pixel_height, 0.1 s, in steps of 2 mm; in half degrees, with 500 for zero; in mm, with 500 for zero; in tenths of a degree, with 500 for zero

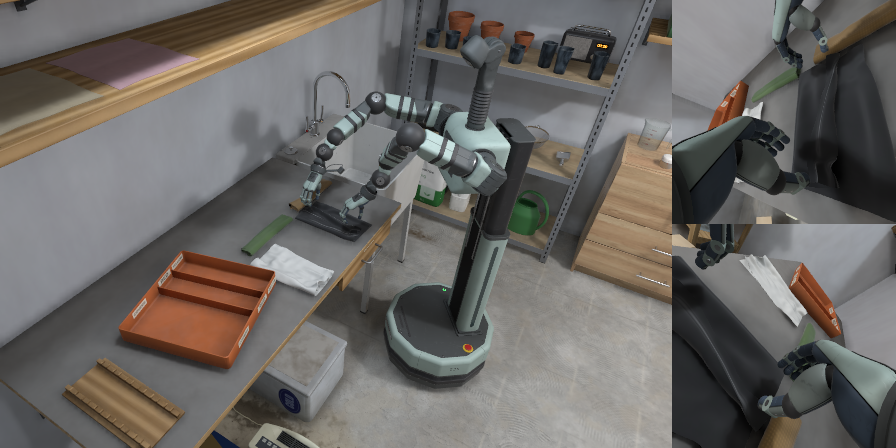R -59 1117 1554, 0 100 -1, -54 -1 -84, 44, tips 13 11 105, 18 67 105, 3 68 105, -11 69 102. L 97 1109 1439, 1 100 -1, 98 -1 19, 45, tips 13 -11 105, 17 -68 105, 3 -68 105, -11 -68 102. Base. Camera 2039, 2 62 78, 100 -3 0

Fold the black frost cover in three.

R312201459500500500501t500500500i500500500m500499500r500500500 L351217465501518500499t500500500i500500500m500500500r500500500 B500500500
